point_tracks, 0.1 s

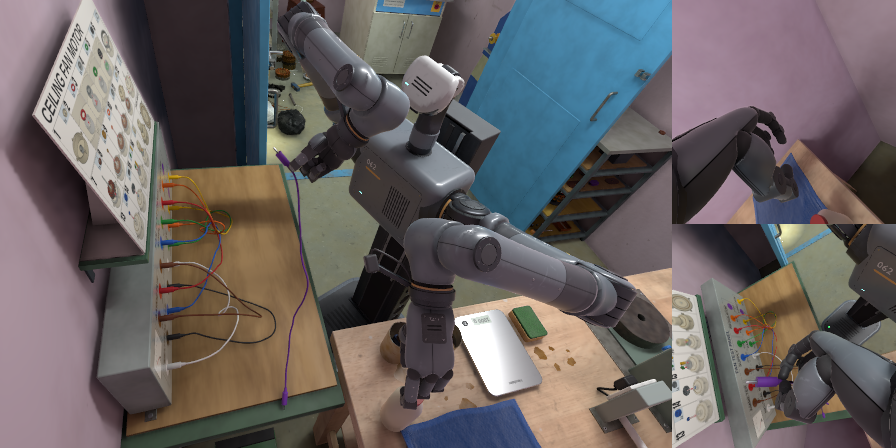R -91 -104 729, -83 56 -4, -1 5 100, 0, tips 16 35 107, 24 49 109, 6 44 67, -13 41 60. L 111 242 577, -9 76 65, -2 -65 76, 18, tips 18 -22 107, 26 -70 109, 6 -44 75, -13 -40 67. Base. Camera 951, 16 -66 -74
0: (339.2, 136.5, 0.734)
1: (288.1, 169.1, 0.719)
2: (289.2, 171.0, 0.739)
3: (0.016, 0.035, 0.107)
4: (0.024, 0.049, 0.109)
5: (0.006, 0.044, 0.067)
6: (-0.013, 0.041, 0.060)
10: (425.1, 335.5, 0.499)
11: (404.4, 367.0, 0.591)
12: (408.4, 390.8, 0.562)
13: (0.018, -0.022, 0.107)
14: (0.026, -0.070, 0.109)
15: (0.006, -0.044, 0.075)
16: (-0.013, -0.040, 0.067)
base: (0.000, 0.000, 0.000)

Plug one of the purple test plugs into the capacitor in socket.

0: (339.2, 136.6, 0.733)
1: (288.0, 169.1, 0.719)
2: (289.2, 171.1, 0.739)
3: (0.018, 0.039, 0.105)
4: (0.024, 0.045, 0.106)
6: (-0.013, 0.041, 0.059)
10: (424.9, 335.6, 0.499)
11: (404.2, 367.0, 0.591)
12: (408.3, 391.0, 0.562)
14: (0.026, -0.071, 0.109)
15: (0.006, -0.044, 0.074)
base: (0.000, 0.000, -0.004)
